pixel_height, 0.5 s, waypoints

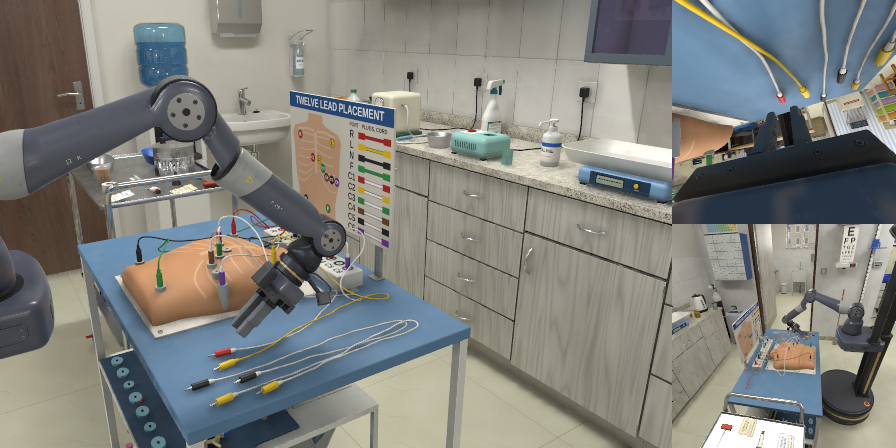R -175 511 924, -67 66 -33, 45 0 -89, 21. Base. Camera 563, 0 32 95, 100 1 0

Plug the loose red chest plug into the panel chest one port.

R225345019497505506500 B500500500
